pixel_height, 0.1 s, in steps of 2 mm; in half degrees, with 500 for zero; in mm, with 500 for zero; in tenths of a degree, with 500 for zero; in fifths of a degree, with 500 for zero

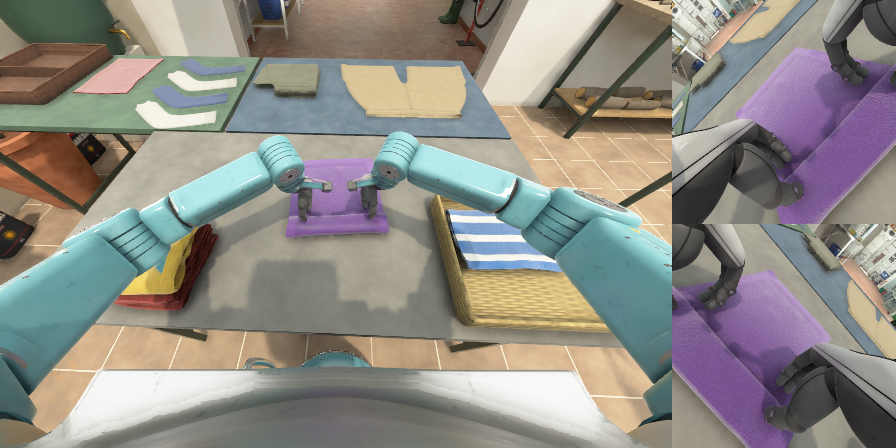R 92 493 380, 4 96 -27, -13 27 95, 32, tips 15 24 124, 21 70 125, 4 70 125. L -85 494 371, -1 96 -27, -3 -27 -96, 32, tips 15 -24 124, 21 -70 125, 4 -70 125. Base. Head 0 56. Camera 1329, 0 83 56, 100 0 0

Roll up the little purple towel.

R369209420501500500529t500485500i500515500m500515500 L304212421502500500529t500515500i500485500m500485500 B500500500 E500499
